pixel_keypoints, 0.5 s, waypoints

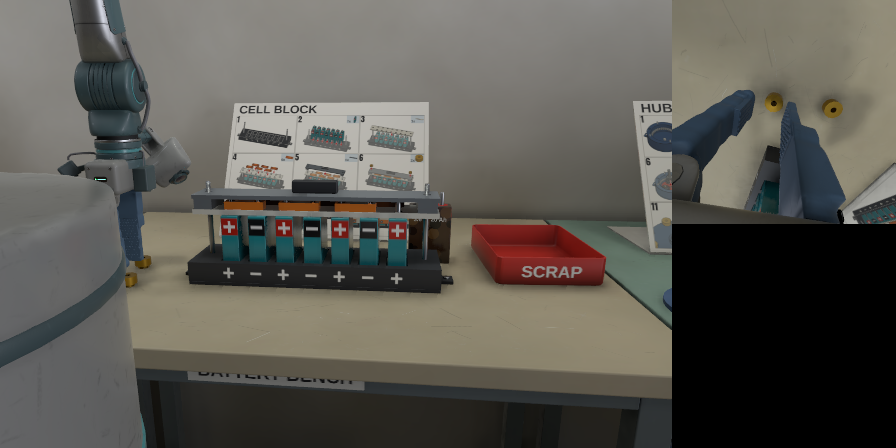R -316 46 776, 0 97 24, 7 -24 97, 37. Base. Camera 1079, -1 -97 -25

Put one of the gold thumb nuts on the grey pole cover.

R289459509288582508305564508 B500500500
